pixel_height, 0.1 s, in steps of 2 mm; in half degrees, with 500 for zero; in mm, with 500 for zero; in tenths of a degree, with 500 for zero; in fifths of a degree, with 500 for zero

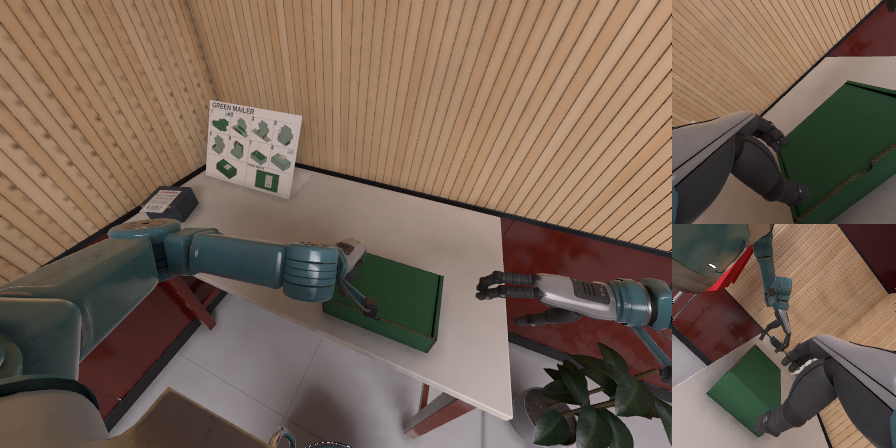R 302 413 215, -44 86 25, -81 -50 31, 80, tips 15 -1 124, 21 94 125, 4 94 125. L 32 444 301, 6 99 12, -38 13 -92, 62, tips 15 -8 125, 21 -83 125, 4 -85 126. Base. Head 22 44. Camera 1363, 0 69 72, 100 0 0

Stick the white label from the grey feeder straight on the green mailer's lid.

R502306474500500500499t500500500m500499500 L335263455517501493481t500490500i500512500m500512500 B500500500 E499500
